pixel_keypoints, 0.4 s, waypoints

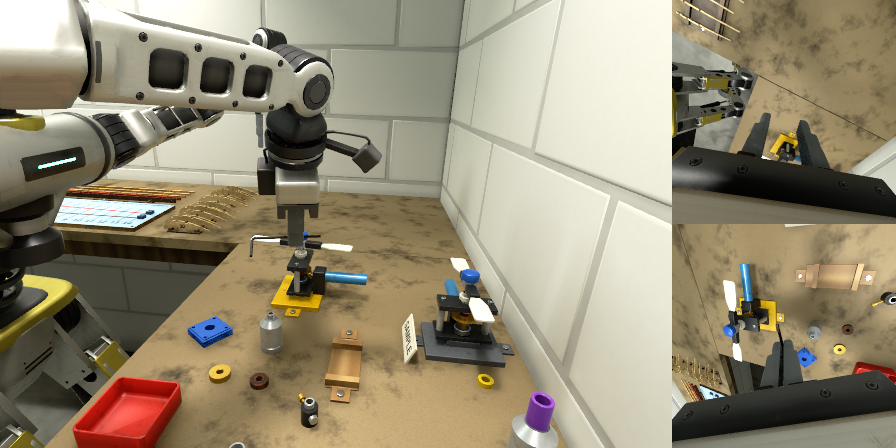R -56 15 521, -7 77 64, 12 64 -76, 2. L -149 -188 876, -2 97 22, 99 -1 13, 36. Base. Camera 1210, 3 -94 -33

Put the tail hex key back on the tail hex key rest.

R478407513471528476480537486 L436297532449376551425376539
